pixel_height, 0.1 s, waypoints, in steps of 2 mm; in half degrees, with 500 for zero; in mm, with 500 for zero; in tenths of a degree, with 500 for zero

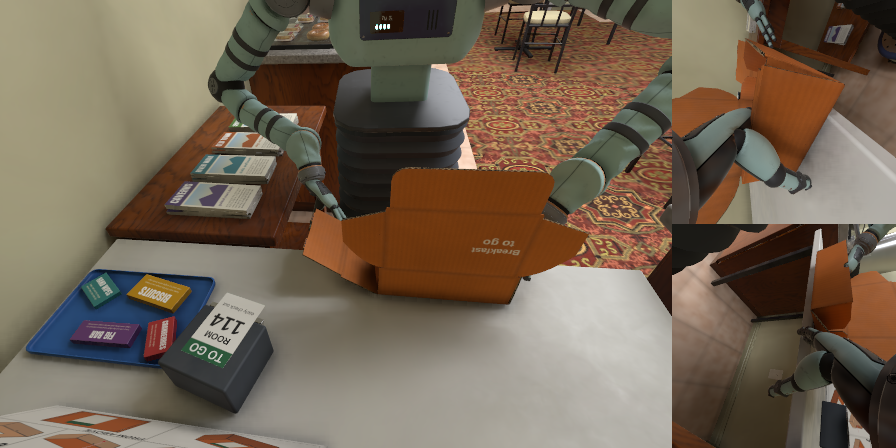R -72 561 630, -32 86 -41, 79 0 -62, 81, tips 7 22 107, 22 120 81, 4 129 86. L 284 515 432, -6 87 -49, 99 1 -10, 65, tips 12 -1 104, 18 -78 105, 4 -78 105. Base. Camera 1324, -4 66 75, 100 6 0

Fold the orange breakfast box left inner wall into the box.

R318228381500500500499t500499500i500500500m500502498 L504273404500500500499t500500500i500500500m500501500 B500499500
